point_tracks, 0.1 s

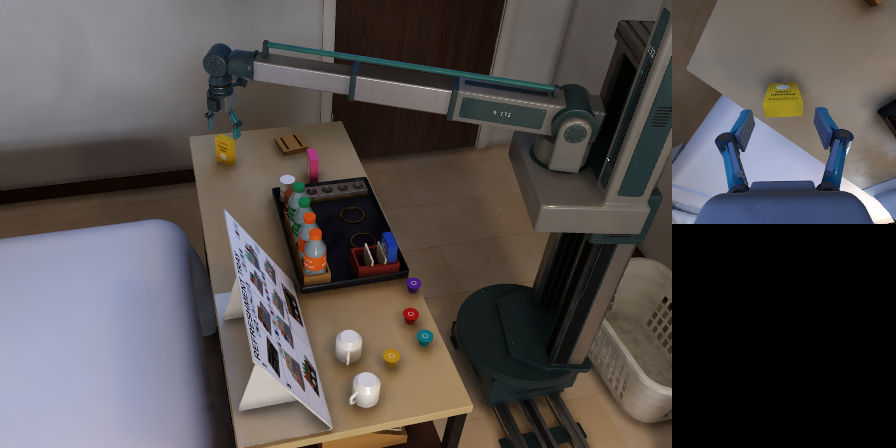R -326 -271 1996, -3 75 66, 86 35 -36, 76. Base. Camera 1225, 4 -75 -66
0: (220.4, 94.1, 1.918)
1: (210.3, 125.2, 2.014)
2: (236.9, 135.2, 1.979)
base: (0.000, 0.000, 0.000)

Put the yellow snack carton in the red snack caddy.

0: (220.3, 98.2, 1.926)
1: (210.4, 129.0, 2.022)
2: (236.8, 139.0, 1.988)
